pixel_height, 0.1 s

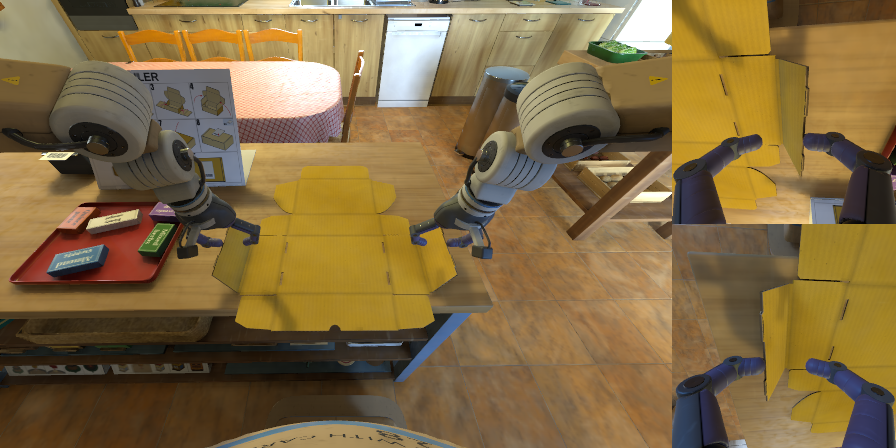R 206 417 314, -8 98 18, -100 -8 0, 41, tips 0 -27 127, 0 30 131. L -210 416 314, 8 98 17, -100 8 -1, 42, tips 0 28 128, 0 -30 131. Base. Head 0 48. Camera 483, 0 75 67, 100 0 0

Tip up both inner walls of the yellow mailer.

R424242073500500501497t500503500i500500500 L244242074500500499497t500496500i500499500 B500500500
